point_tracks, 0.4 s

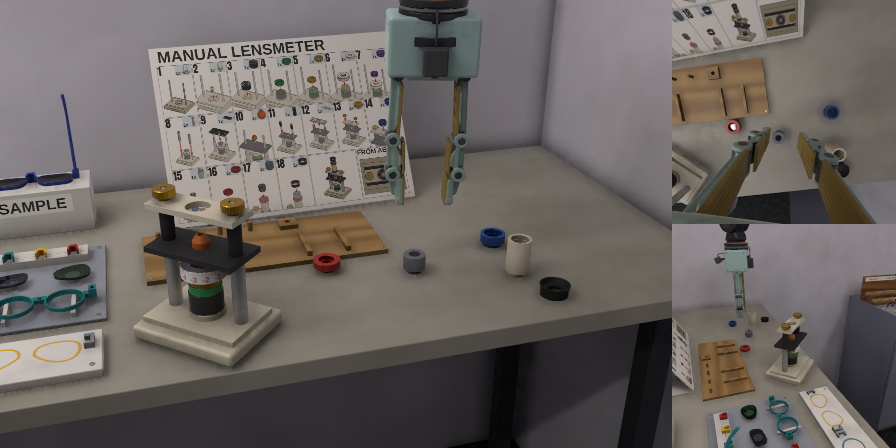R 125 -55 1118, -1 91 41, 100 1 0, 55. Base. Camera 547, -1 -91 -42
0: (427.1, 101.8, 1.069)
1: (396.2, 184.0, 1.118)
2: (449.0, 184.3, 1.118)
base: (0.000, 0.000, 0.000)

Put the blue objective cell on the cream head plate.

0: (480.0, 117.8, 1.118)
1: (449.4, 195.8, 1.169)
2: (500.0, 195.2, 1.168)
